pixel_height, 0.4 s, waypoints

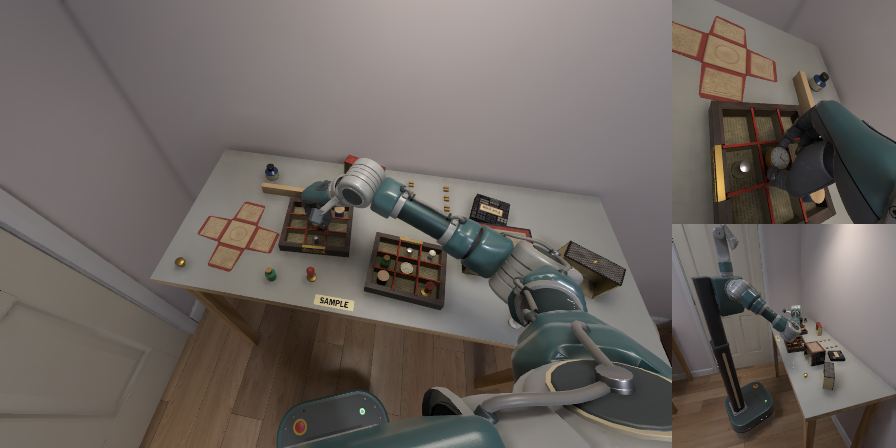R -50 593 415, -5 100 -4, -74 -1 68, 15, tips 15 24 124, 15 66 126, 6 44 70, -10 41 62, -22 40 56. Base. Camera 636, 0 83 56, 100 0 0

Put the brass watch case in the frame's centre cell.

R316219040500500500497t500502500i500497499m500500500r500499501l500500500
